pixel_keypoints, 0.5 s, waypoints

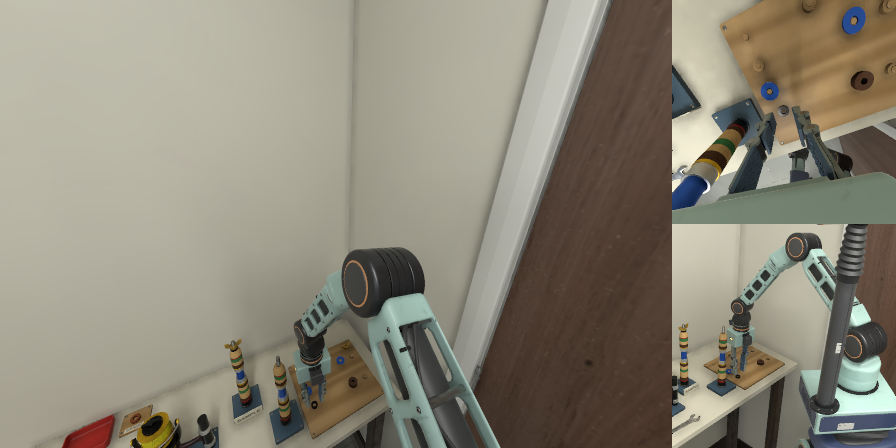R -67 531 691, 0 93 38, 94 -13 33, 31. Base. Camera 800, 0 -93 -38

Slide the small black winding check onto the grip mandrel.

R476723514469767514485757513 B500500500
